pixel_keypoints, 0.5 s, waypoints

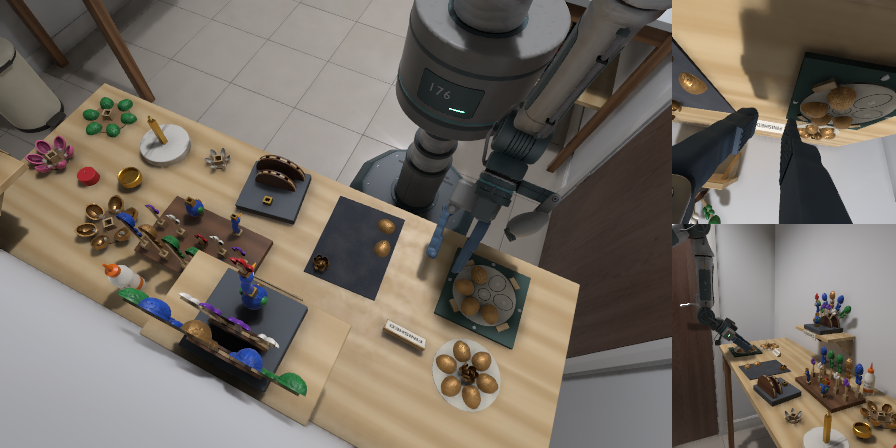R 219 74 687, -36 89 28, 85 44 -29, 33. Base. Camera 699, 3 -45 -89

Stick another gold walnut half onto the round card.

R600470511546522530563553520 B500500500
